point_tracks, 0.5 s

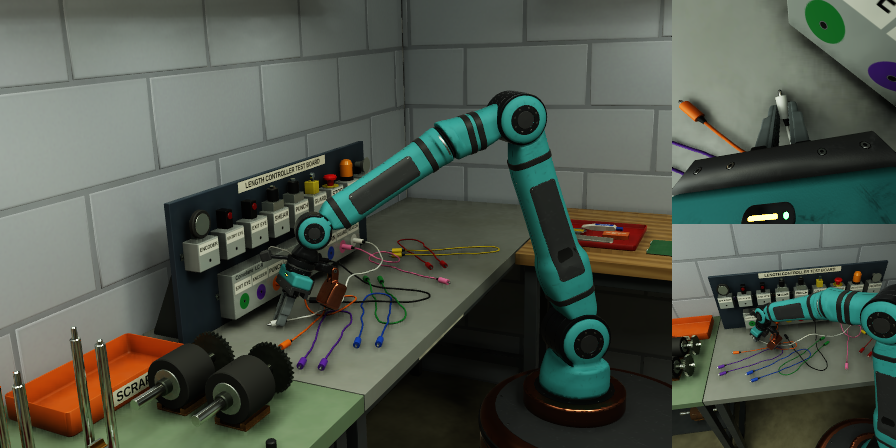R -132 224 1782, -35 93 8, -36 -22 91, 14. Camera 668, -5 -97 -25
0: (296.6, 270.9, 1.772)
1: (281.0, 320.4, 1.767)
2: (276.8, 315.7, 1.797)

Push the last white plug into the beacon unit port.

0: (298.4, 251.0, 1.768)
1: (281.9, 299.7, 1.768)
2: (279.4, 297.2, 1.787)
